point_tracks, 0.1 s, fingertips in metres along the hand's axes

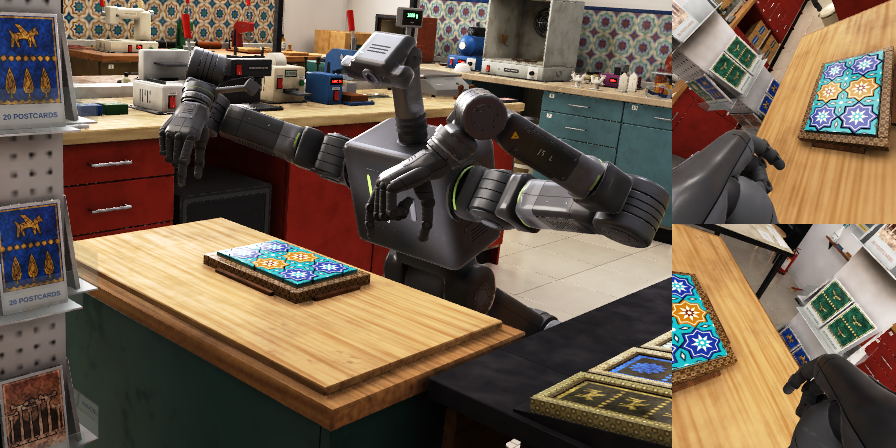R -278 -92 1591, -7 96 25, -23 23 -95, 43, tips 15 7 124, 15 86 126, 7 44 74, -10 40 66, -21 39 60. L 96 12 1306, -7 96 26, 100 7 2, 43, tips 15 -7 124, 15 -86 125, 6 -44 74, -10 -40 66, -21 -39 60. Base. Camera 489, 7 -96 -26
0: (191.0, 111.7, 1.561)
1: (195.4, 171.7, 1.621)
2: (182.6, 177.5, 1.562)
3 thumb: (0.015, 0.007, 0.124)
4 index: (0.015, 0.086, 0.126)
5 middle: (0.007, 0.044, 0.074)
6 ring: (-0.010, 0.040, 0.066)
7 little: (-0.021, 0.039, 0.060)
10: (403.6, 155.1, 1.275)
11: (416.4, 232.1, 1.307)
12: (376.2, 229.3, 1.305)
13 thumb: (0.015, -0.007, 0.124)
14 index: (0.015, -0.086, 0.125)
15 middle: (0.006, -0.044, 0.074)
16 ring: (-0.010, -0.040, 0.066)
17 little: (-0.021, -0.039, 0.060)
base: (0.000, 0.000, 0.000)

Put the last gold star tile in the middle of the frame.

done
